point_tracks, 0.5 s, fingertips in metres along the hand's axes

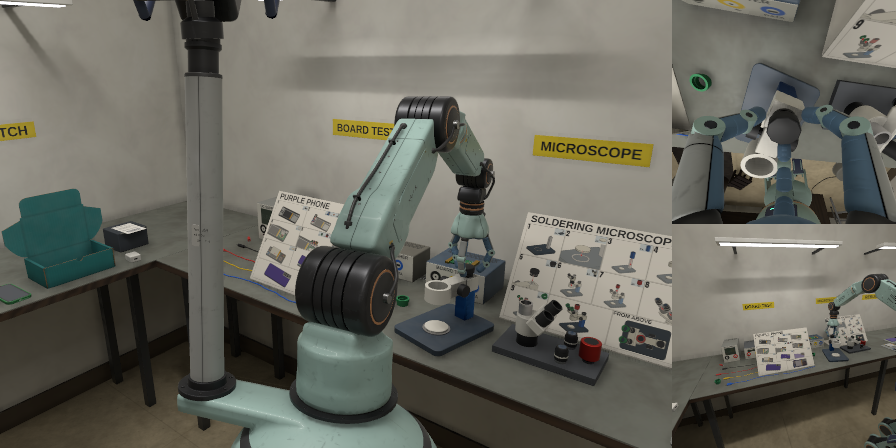R 340 112 1344, 1 95 31, 49 27 -83, 48, tips 0 -32 146, 27 16 146, -28 16 147. Base. Camera 686, -1 -95 -31
0: (469.5, 222.3, 1.307)
1: (457.3, 262.0, 1.372)
2: (475.6, 270.9, 1.316)
3 thumb: (0.000, -0.032, 0.146)
4 index: (0.027, 0.016, 0.146)
5 middle: (-0.028, 0.016, 0.147)
base: (0.000, 0.000, 0.000)

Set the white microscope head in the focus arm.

0: (477.6, 207.3, 1.280)
1: (457.5, 246.7, 1.359)
2: (491.6, 259.0, 1.276)
3 thumb: (0.000, -0.052, 0.146)
4 index: (0.045, 0.026, 0.146)
5 middle: (-0.045, 0.026, 0.147)
